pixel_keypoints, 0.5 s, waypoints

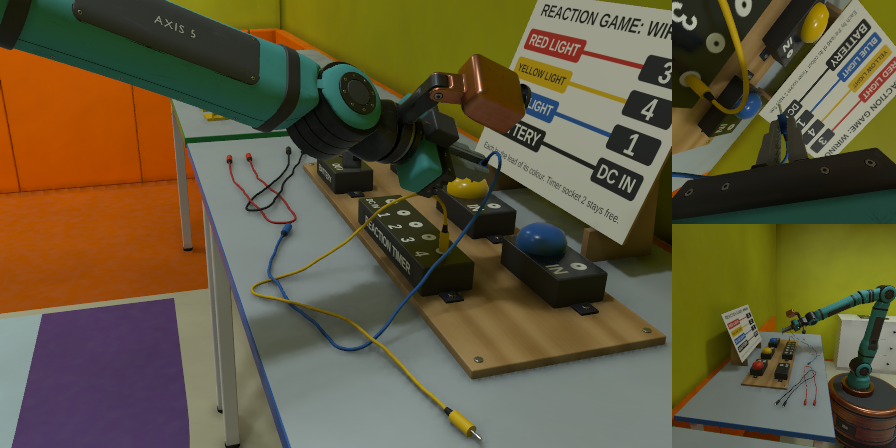R 175 -72 853, 80 21 56, -12 -86 50, 10. Camera 418, 1 -92 -39

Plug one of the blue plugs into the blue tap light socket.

R649430433720460445708449446
